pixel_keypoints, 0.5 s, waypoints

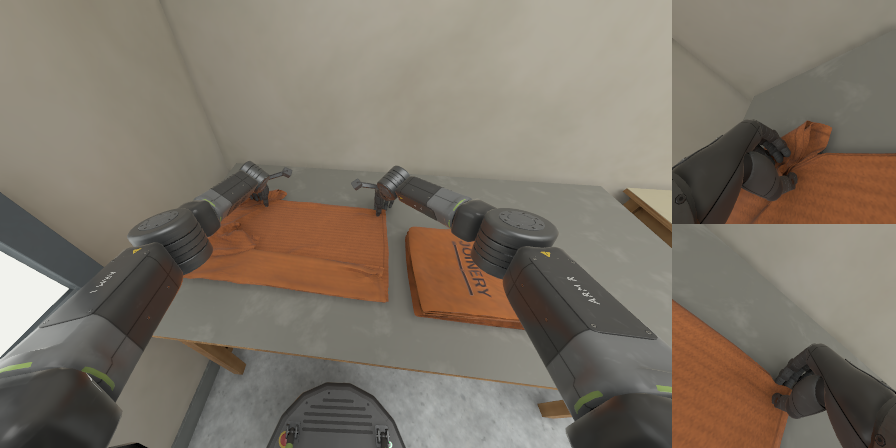R 154 -51 818, 0 70 72, 11 -71 69, 11, tips 15 32 125, 21 56 126, 4 59 125, -12 60 122, -28 61 109. L -271 -91 855, -3 63 78, 41 72 -56, 23, tips 15 -26 124, 21 -65 125, 4 -64 125, -12 -63 122, -28 -65 109. Base. Head 2 44. Camera 577, 0 -69 -73

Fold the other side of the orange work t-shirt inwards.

R546440497541483502541478493t500512500i500491499m500490500r500490500l501489500 L421425507429465512427457501t500491499i500508500m500509500r500510500l501510500 B500500500 E499500
